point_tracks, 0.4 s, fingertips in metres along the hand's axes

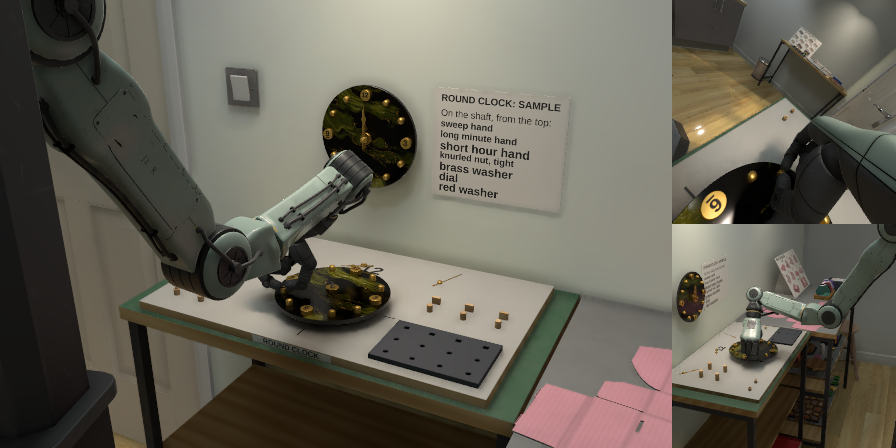R -97 123 1352, 2 92 38, -94 -11 32, 0, tips 23 42 128, 25 67 131, 8 53 85, -13 49 76. Base. Camera 1517, -2 -93 -38
0: (279.7, 229.7, 1.307)
1: (287.9, 289.5, 1.349)
2: (278.1, 288.1, 1.355)
3 thumb: (0.023, 0.042, 0.128)
4 index: (0.025, 0.067, 0.131)
5 middle: (0.008, 0.053, 0.085)
6 ring: (-0.013, 0.049, 0.076)
base: (0.000, 0.000, 0.000)

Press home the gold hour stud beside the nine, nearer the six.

0: (280.2, 231.8, 1.306)
1: (288.3, 291.6, 1.348)
2: (278.6, 290.0, 1.355)
3 thumb: (0.023, 0.045, 0.127)
4 index: (0.025, 0.063, 0.128)
5 middle: (0.008, 0.053, 0.079)
6 ring: (-0.013, 0.050, 0.071)
